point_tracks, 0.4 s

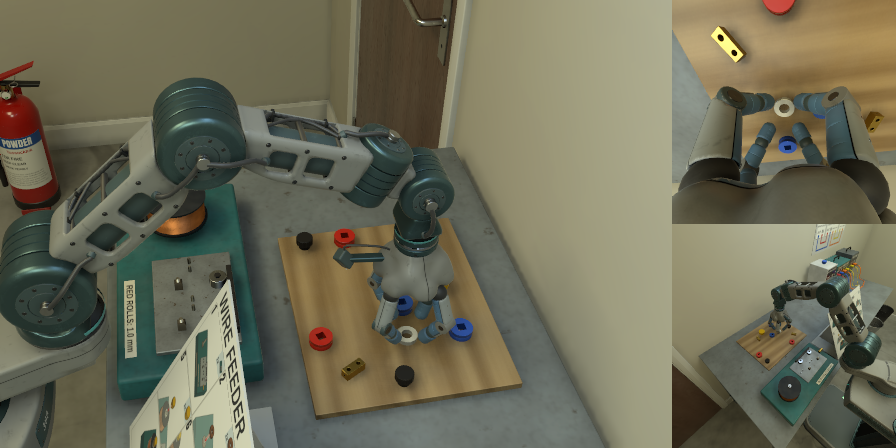R 106 143 1201, 0 74 67, 68 -50 55, 42, tips 0 -30 157, 31 0 158, 0 30 158, -31 0 158. Base. Camera 959, 2 -74 -67
0: (412.7, 262.5, 1.120)
1: (394.0, 332.5, 1.184)
2: (420.4, 308.9, 1.217)
3: (0.000, -0.030, 0.157)
4: (0.031, 0.000, 0.158)
5: (0.000, 0.030, 0.158)
6: (-0.031, 0.000, 0.158)
base: (0.000, 0.000, 0.000)

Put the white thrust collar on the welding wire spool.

0: (413.1, 270.6, 1.131)
1: (399.1, 334.1, 1.202)
2: (413.7, 321.0, 1.221)
3: (0.000, -0.015, 0.158)
4: (0.016, 0.000, 0.158)
5: (0.000, 0.015, 0.158)
6: (-0.015, 0.000, 0.158)
